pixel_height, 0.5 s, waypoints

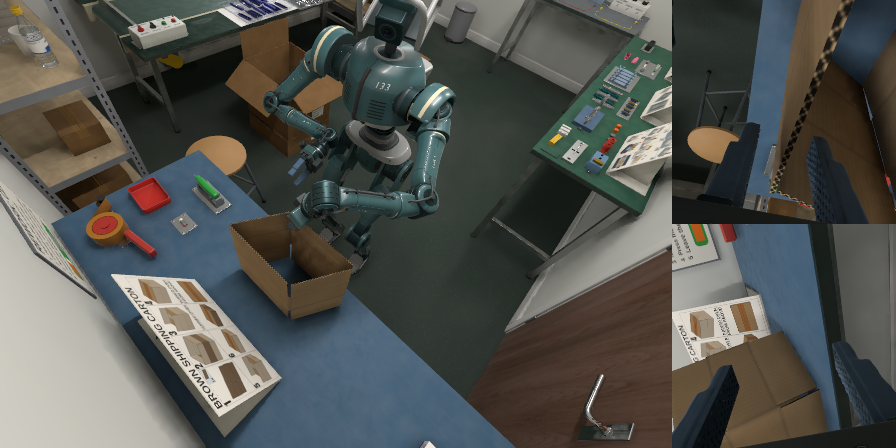R -51 914 824, -60 36 -72, 24 93 26, 70. L -21 764 526, -30 91 29, -69 0 -72, 36. Base. Camera 1019, 9 82 56, 99 -11 0

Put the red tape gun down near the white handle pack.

R294177106 L301206333
